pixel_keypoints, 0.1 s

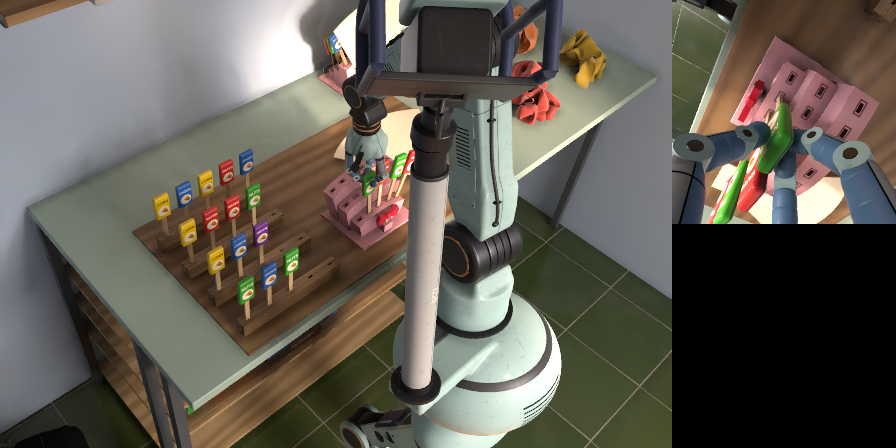R 69 -107 1565, 3 64 77, -69 -54 48, 9, tips 0 -20 147, 7 5 146, -7 5 146. Base. Camera 1242, 6 -68 -73

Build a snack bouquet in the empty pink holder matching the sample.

R529370500536435498523421502t500492499i509504500m491504500
